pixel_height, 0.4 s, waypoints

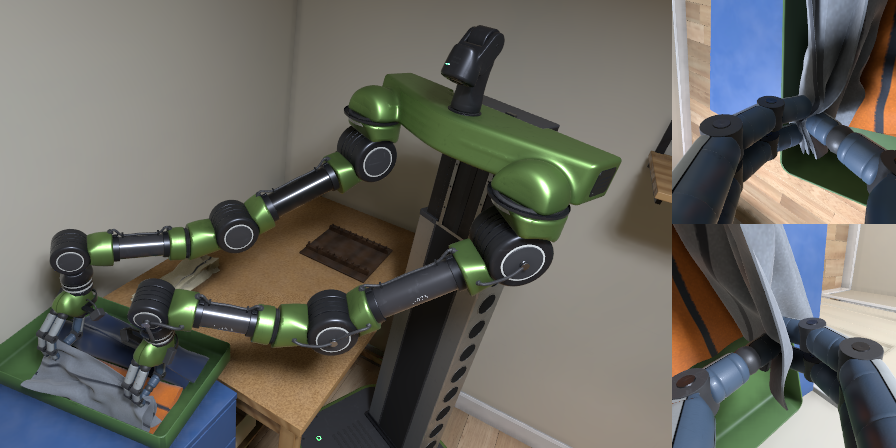R -518 828 684, -25 77 -59, -30 -64 -71, 0, tips 0 -10 143, 12 0 145, -12 2 145. L -309 839 592, -28 85 -44, 33 52 79, 0, tips 0 24 143, 12 9 142, -12 8 143. Base. Camera 939, 7 52 85, 99 -13 0

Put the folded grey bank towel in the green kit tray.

R062351088507500497500t500517491i500486493m500487493 L142396082504500498500t500487496i500507495m500509495 B500500500
